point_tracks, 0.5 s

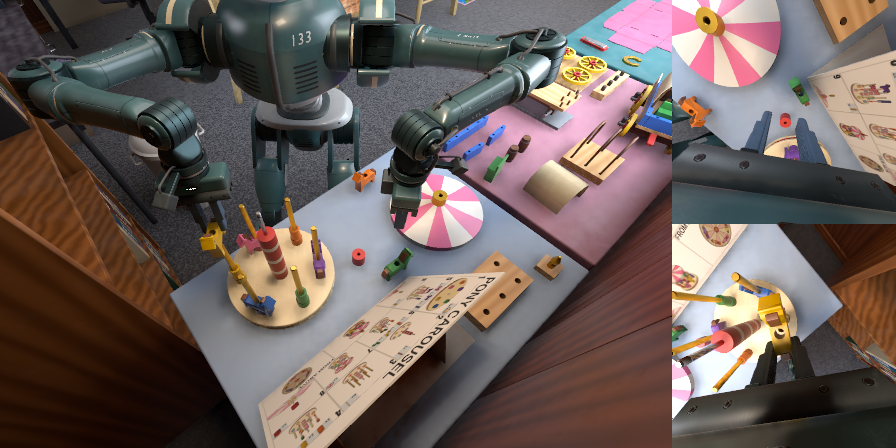R -230 1 644, 6 70 71, -99 14 -5, 21. L 131 -19 695, 3 56 83, -18 82 -55, 35. Base. Camera 750, -3 -56 -83
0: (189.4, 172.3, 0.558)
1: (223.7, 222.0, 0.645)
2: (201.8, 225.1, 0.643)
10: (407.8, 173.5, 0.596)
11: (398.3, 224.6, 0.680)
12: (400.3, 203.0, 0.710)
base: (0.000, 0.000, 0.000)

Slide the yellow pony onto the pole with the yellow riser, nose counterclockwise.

0: (192.6, 179.0, 0.571)
1: (220.3, 227.7, 0.657)
2: (209.8, 229.2, 0.656)
10: (407.8, 173.5, 0.596)
11: (398.4, 224.6, 0.680)
12: (400.4, 203.0, 0.710)
